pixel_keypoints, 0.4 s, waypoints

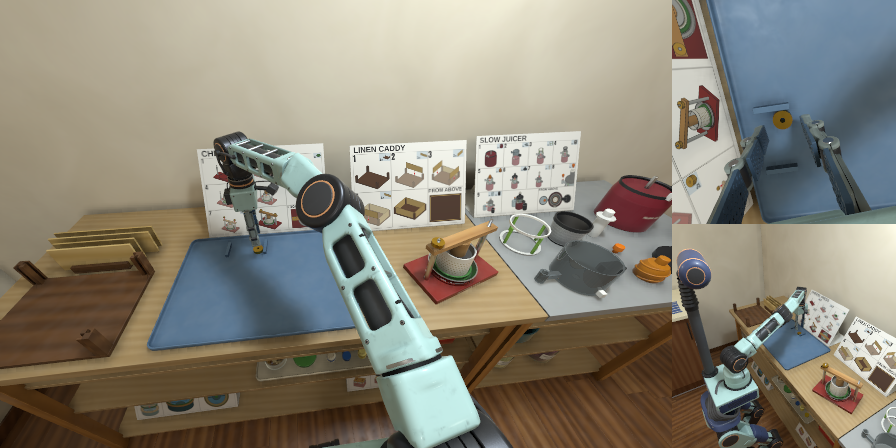R -251 31 821, 0 77 63, 23 62 -75, 47. Base. Head -7 40. Camera 631, 0 -77 -64

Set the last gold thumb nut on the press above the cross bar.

R414489549421522544421543546
